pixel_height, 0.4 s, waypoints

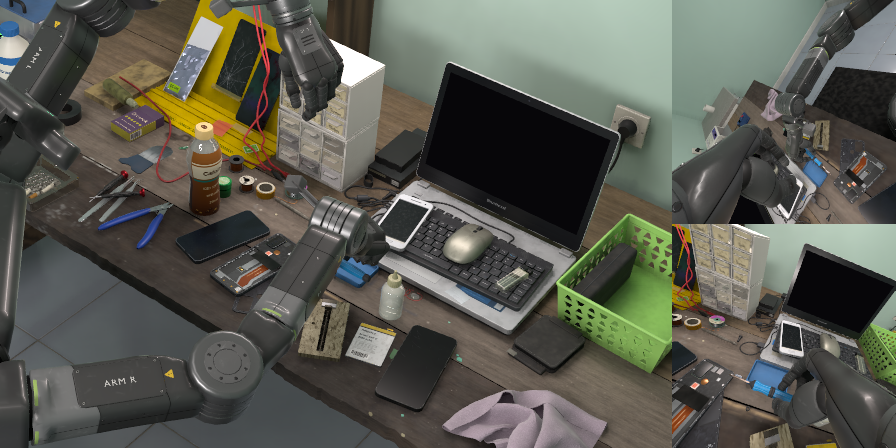R 94 1192 1372, -21 95 23, 68 -3 74, 3, tips 16 33 124, 16 59 125, 6 44 64, -10 42 57, -22 41 52. L 15 927 1408, 2 98 21, -56 -16 82, 6, tips 16 -31 123, 16 -61 124, 6 -43 73, -10 -40 65, -21 -39 59. Camera 1264, 4 63 77, 100 -7 0

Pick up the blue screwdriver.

R336242119493490469497t501506498i501495498m500500500r500500500l500500501 L302116334500500499505t500503501i499496502m500500501r500500501l500500501
